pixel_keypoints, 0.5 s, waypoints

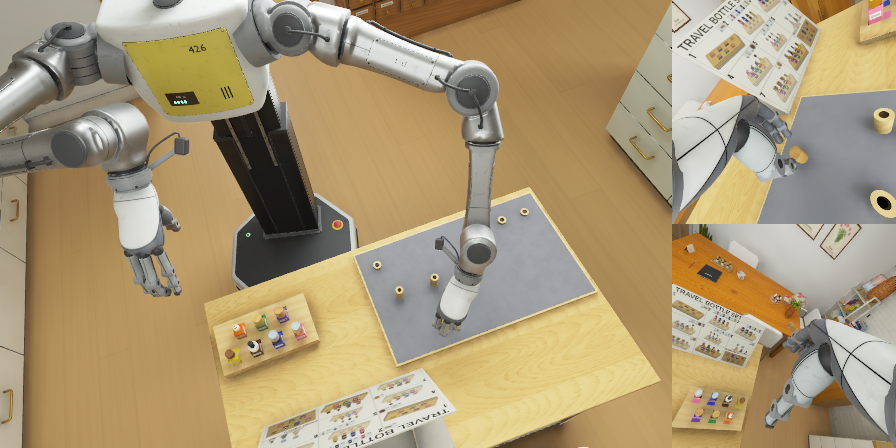R -279 56 833, 13 50 86, 5 86 -50, 104, tips 9 -10 133, 25 112 135, 7 113 135, -11 113 131. L 276 232 1199, 14 50 85, 46 -80 39, 33, tips 15 -26 134, 26 -76 136, 7 -76 135, -11 -44 71. Base. Camera 1253, -13 -50 -86

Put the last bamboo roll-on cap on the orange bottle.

R306495500 L610621529612630527603661525t500500500i500500500r500500500 B500500500
